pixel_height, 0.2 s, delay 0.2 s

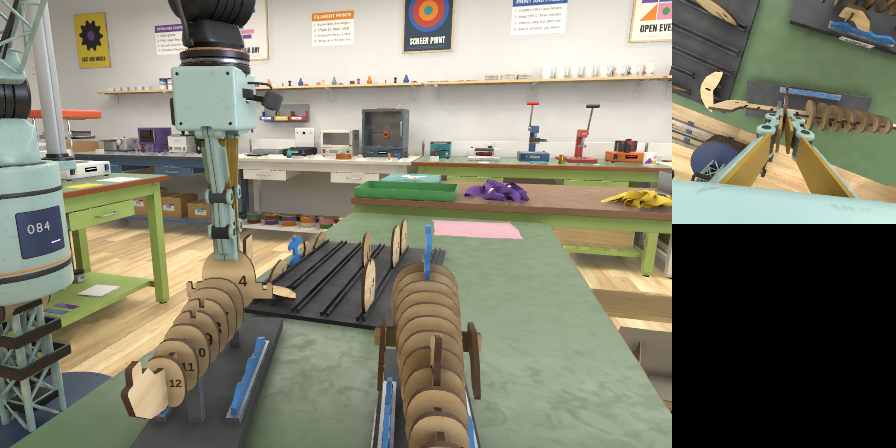R -159 172 633, 0 100 1, -4 1 -100, 4. Camera 363, 0 22 98, 100 0 0

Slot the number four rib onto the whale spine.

R226250181500500500496
